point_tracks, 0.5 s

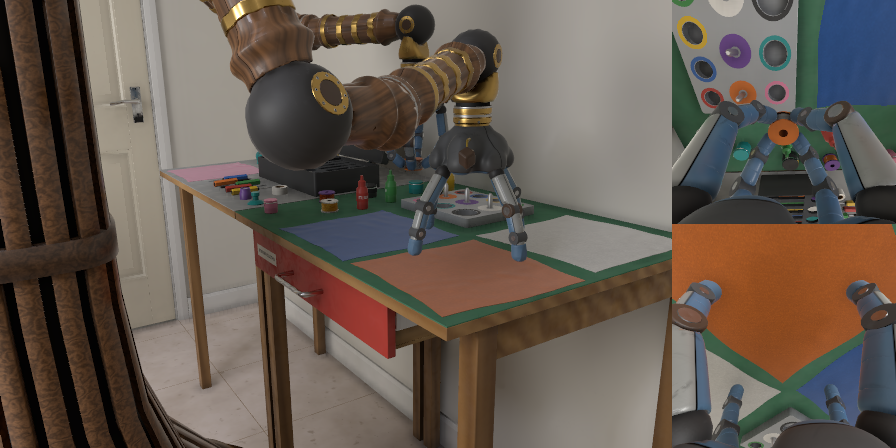R 220 17 973, 3 97 26, -48 -21 85, 195, tips 0 -110 179, 109 0 179, 0 109 179, -109 0 179. L 171 -140 1295, 2 97 25, -28 25 -93, 33, tips 0 25 178, 27 0 178, 0 -28 178, -27 0 178. Base. Camera 1134, -3 -97 -26
0: (470.1, 161.0, 0.943)
1: (516.8, 249.2, 0.882)
2: (427.9, 219.6, 1.065)
3: (0.000, -0.110, 0.179)
4: (0.109, 0.000, 0.179)
5: (0.000, 0.109, 0.179)
6: (-0.109, 0.000, 0.179)
10: (413.1, 103.9, 1.264)
11: (410.6, 161.3, 1.270)
12: (414.4, 157.6, 1.320)
13: (0.000, 0.025, 0.178)
14: (0.027, 0.000, 0.178)
15: (0.000, -0.028, 0.178)
16: (-0.027, 0.000, 0.178)
base: (0.000, 0.000, 0.000)

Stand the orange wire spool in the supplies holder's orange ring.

10: (443.2, 112.2, 1.284)
11: (441.6, 168.1, 1.297)
12: (443.6, 165.2, 1.333)
13: (0.000, 0.017, 0.174)
14: (0.015, 0.000, 0.172)
15: (0.000, -0.015, 0.172)
16: (-0.014, 0.000, 0.172)
